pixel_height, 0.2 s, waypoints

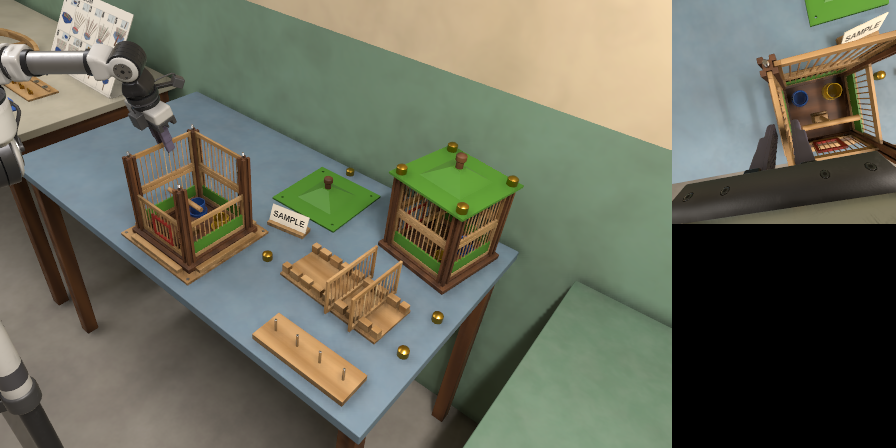R -361 665 1098, 17 97 20, 77 0 -63, 20. Base. Camera 889, 4 63 78, 100 -7 0

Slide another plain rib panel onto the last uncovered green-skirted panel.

R169133256500500500500
